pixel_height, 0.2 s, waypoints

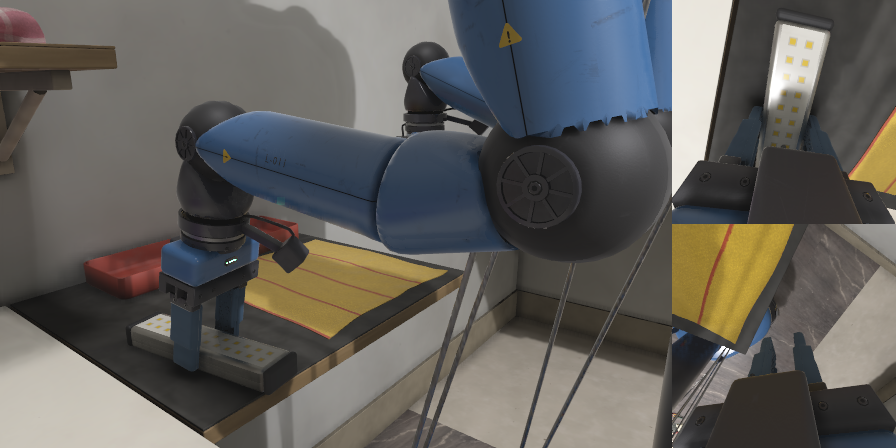R 143 205 872, 0 100 0, 3 0 100, 24. L -145 274 522, -15 99 9, 52 0 85, 50. Base. Camera 293, 0 26 97, 100 2 0

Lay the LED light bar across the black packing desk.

R425213078500472500500 L228305049501527499490 B500500500
